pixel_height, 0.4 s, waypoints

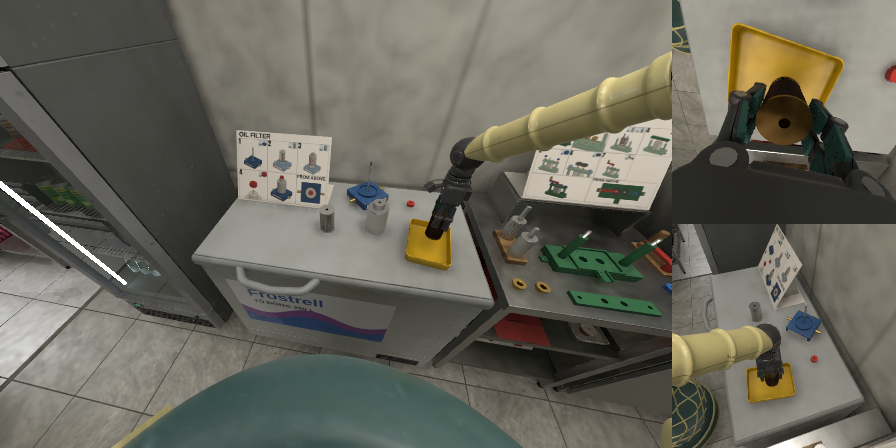R 354 518 553, 1 100 -1, 32 1 95, 55. Camera 657, 0 70 71, 100 0 0

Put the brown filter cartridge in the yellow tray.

R436226094500500500490
